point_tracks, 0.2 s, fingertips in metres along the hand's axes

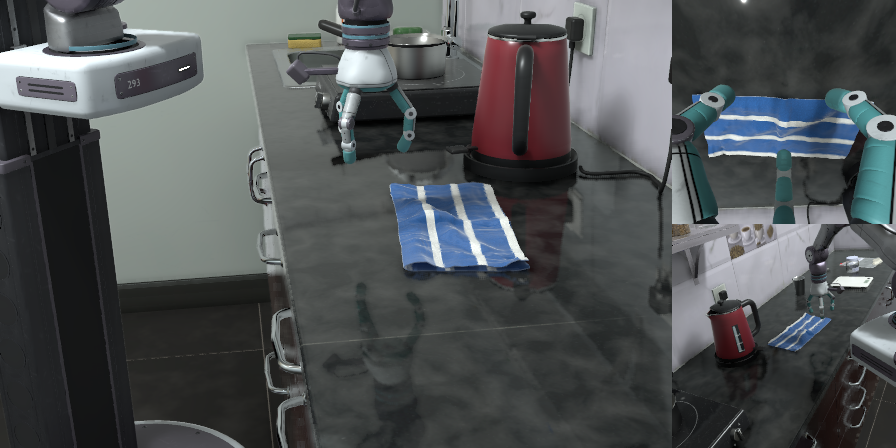R 41 -103 1119, 3 93 36, 47 -33 82, 78, tips 0 -49 123, 38 22 123, -39 22 123. Camera 429, -2 -93 -36
0: (365.2, 50.1, 1.075)
1: (349.3, 153.2, 1.078)
2: (382.6, 133.8, 1.159)
3 thumb: (0.000, -0.049, 0.123)
4 index: (0.038, 0.022, 0.123)
5 middle: (-0.039, 0.022, 0.123)

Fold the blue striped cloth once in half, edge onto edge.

0: (382.3, 62.3, 1.084)
1: (368.4, 163.7, 1.091)
2: (397.5, 145.3, 1.164)
3 thumb: (0.000, -0.046, 0.123)
4 index: (0.035, 0.020, 0.123)
5 middle: (-0.036, 0.021, 0.123)
